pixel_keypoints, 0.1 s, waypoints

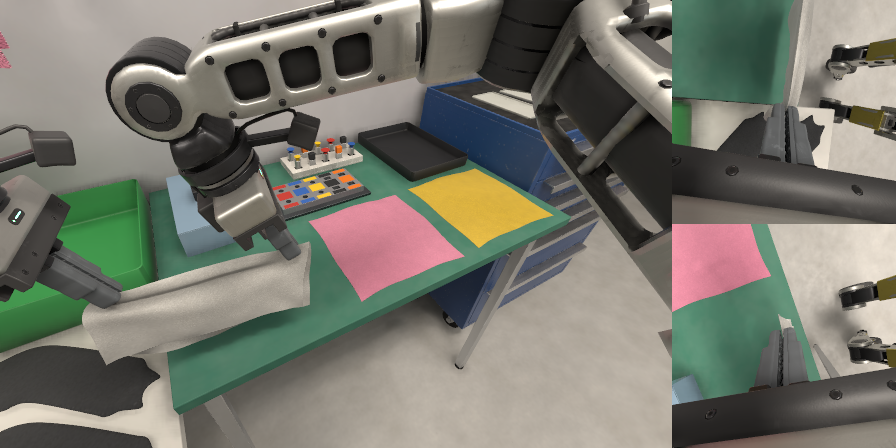R -59 27 381, 35 63 70, 35 60 -72, 2. L -246 72 327, 35 62 70, 35 60 -72, 2. Base. Head -20 40. Camera 465, 0 -77 -64

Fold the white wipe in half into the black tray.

R394427478449525487454546477 L137500479262622477267592488 B500500500 E500501
